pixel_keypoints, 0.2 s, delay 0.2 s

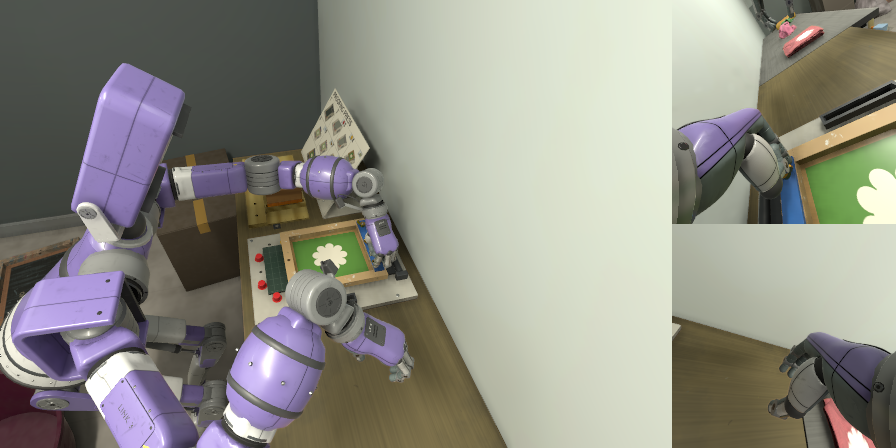R 76 245 646, 0 70 71, 98 14 -13, 46, tips 15 17 125, 21 77 126, 4 77 126, -13 77 122. L 109 106 958, 0 71 71, -40 -65 65, 0, tips 21 -44 80, 18 -48 125, 6 -44 74, -10 -40 66. Base. Camera 822, 0 -71 -71

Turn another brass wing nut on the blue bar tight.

R547650500521693500559704499t500499500i500499500m500500500r500499500 L539504512534547511538553511t500500500i500500500m500500500r500500500 B500500500
